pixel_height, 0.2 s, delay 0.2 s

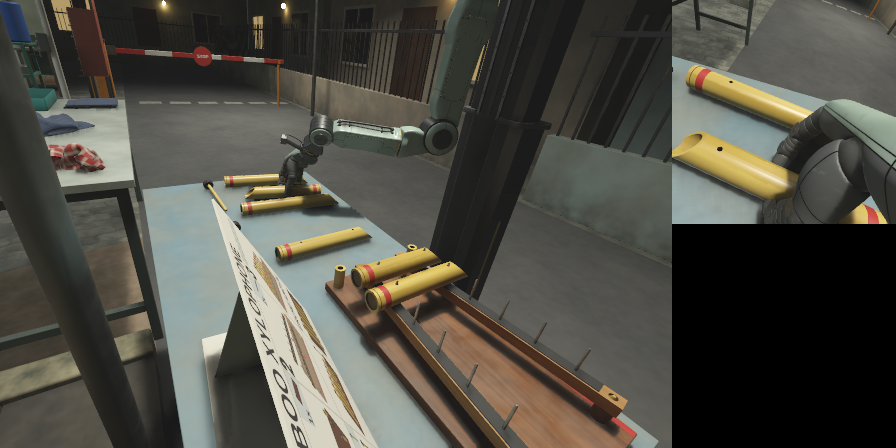R -137 436 1025, -25 95 -17, -31 8 95, 35, tips 19 28 149, 31 81 150, 8 82 150, -13 49 74. Base. Camera 463, 4 48 88, 100 -9 0

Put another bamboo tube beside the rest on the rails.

R284183045500500500485t502520495i499488497m499490497r500501496 B500500500
